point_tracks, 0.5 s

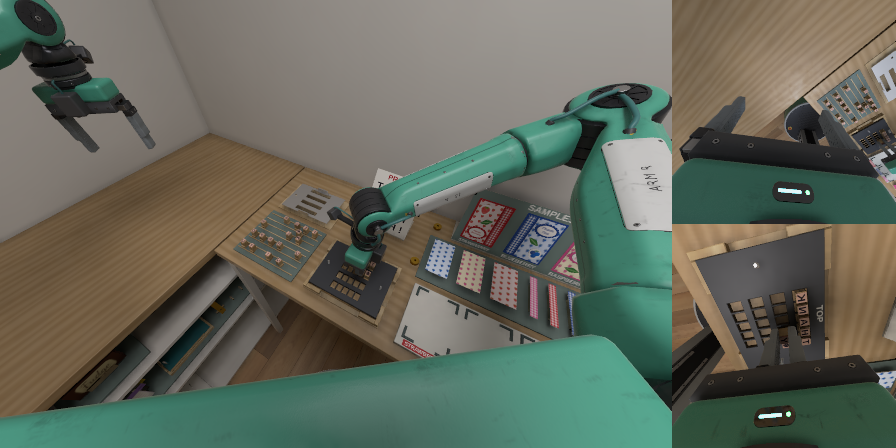R 65 113 577, 0 65 76, 50 -66 56, 13. L -479 -178 497, 0 65 76, 99 -9 8, 110. Camera 561, 0 -65 -76
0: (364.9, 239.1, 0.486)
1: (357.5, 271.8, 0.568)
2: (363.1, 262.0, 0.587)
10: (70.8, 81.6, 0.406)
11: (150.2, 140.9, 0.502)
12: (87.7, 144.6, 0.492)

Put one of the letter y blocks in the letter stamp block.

0: (364.5, 240.2, 0.490)
1: (357.6, 271.8, 0.573)
2: (362.3, 263.5, 0.589)
10: (70.8, 81.6, 0.406)
11: (150.2, 140.9, 0.502)
12: (87.6, 144.6, 0.492)
